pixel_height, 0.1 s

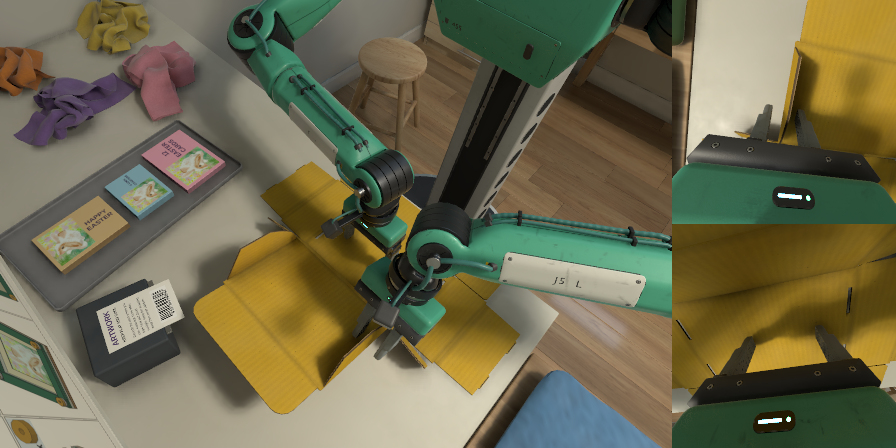R 95 691 406, 0 100 0, -70 0 72, 90. L 82 606 201, -30 91 -28, -69 0 72, 34. Base. Camera 710, 4 83 55, 100 -5 0

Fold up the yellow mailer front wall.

R367247021500500500500 L372336110500500500501 B500500500
